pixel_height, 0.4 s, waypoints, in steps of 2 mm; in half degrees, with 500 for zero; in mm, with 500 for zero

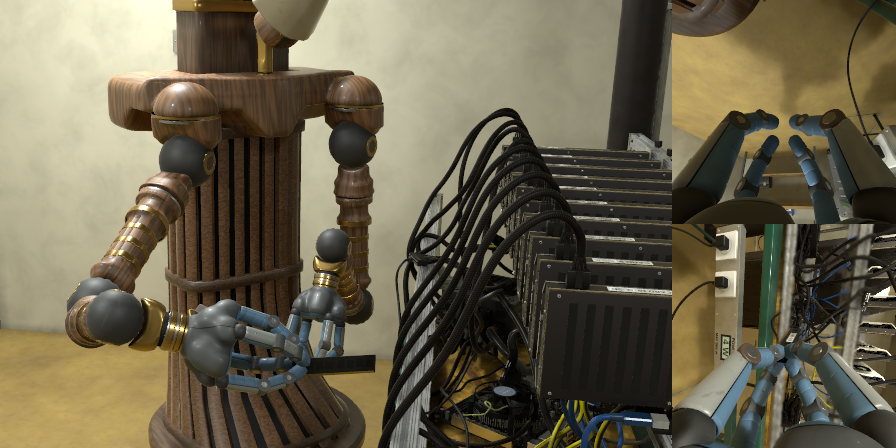R -48 536 1198, 93 31 19, 36 -66 -67, 3, tips 0 -10 179, 11 0 178, 0 12 179, -13 1 179. L -43 785 1733, -18 87 -47, 88 35 32, 28, tips 0 24 179, 24 0 179, 0 -24 179, -24 0 179. Camera 1392, 1 25 97, 100 -2 0

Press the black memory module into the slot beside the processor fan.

R315363427499500501497t498515491i479504485m510480487r518489489 L307365303500500500499i500500500m500500500r500500500
